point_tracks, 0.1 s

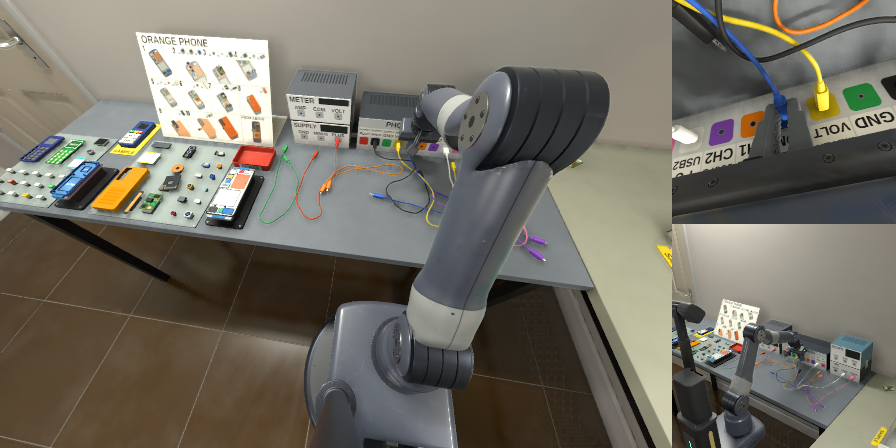R 247 -257 739, 7 10 99, -99 -12 8, 10. Base. Camera 1355, 0 -54 -84
0: (421.4, 125.4, 0.620)
1: (414.6, 145.4, 0.737)
2: (405.2, 144.5, 0.740)
base: (0.000, 0.000, 0.000)

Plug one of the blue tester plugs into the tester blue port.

0: (421.3, 125.1, 0.620)
1: (416.5, 145.3, 0.737)
2: (403.1, 144.1, 0.741)
